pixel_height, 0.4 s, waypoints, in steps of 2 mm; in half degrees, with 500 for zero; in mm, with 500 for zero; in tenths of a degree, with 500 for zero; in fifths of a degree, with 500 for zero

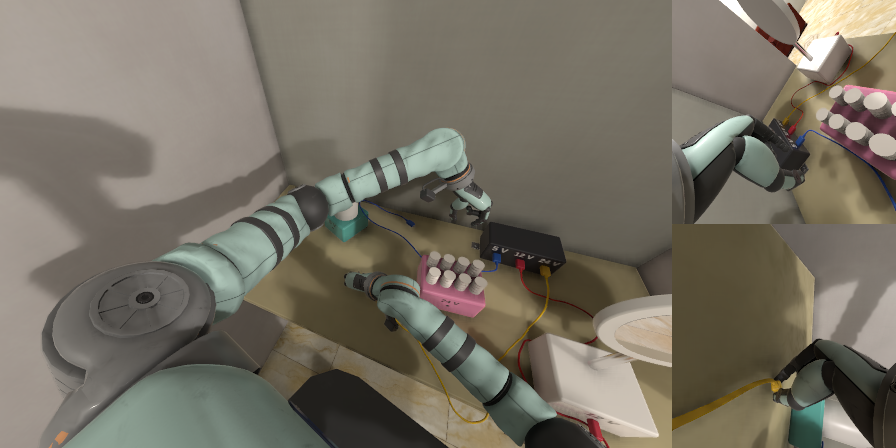R 30 574 322, 16 77 62, -97 -1 26, 0, tips 5 29 104, 14 45 105, 6 38 53. L 284 407 374, 7 99 15, -90 0 44, 18, tips 12 -18 105, 13 -61 105, 6 -36 62. Base. Head 35 42. Camera 1385, -5 73 68, 100 6 0

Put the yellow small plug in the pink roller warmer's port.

R358277404500500499500t509517495i503486494m500500500 L463219489500500500501t500500500i500500500m500500500 B500500500 E500500
